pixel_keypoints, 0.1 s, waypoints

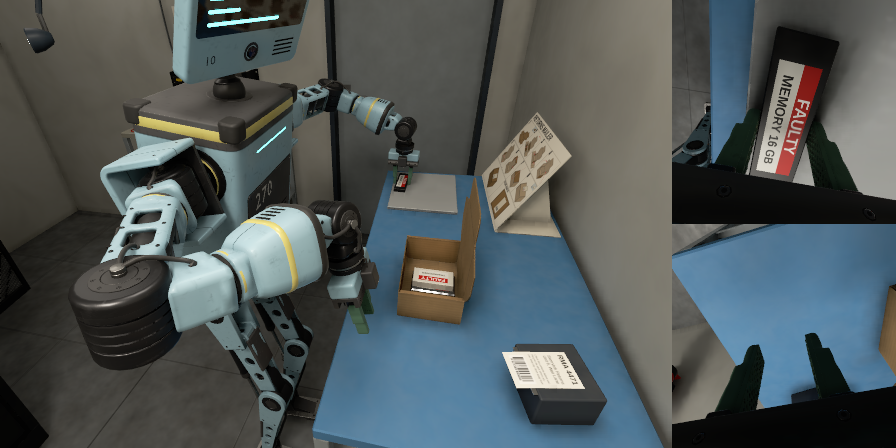R 54 174 696, 29 85 44, 26 -51 82, 40. L 259 -169 1462, 3 84 54, 95 14 -27, 44. Base. Camera 672, -4 -85 -53

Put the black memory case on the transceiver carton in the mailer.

R510560502 L568376485572421486559419484 B500500500
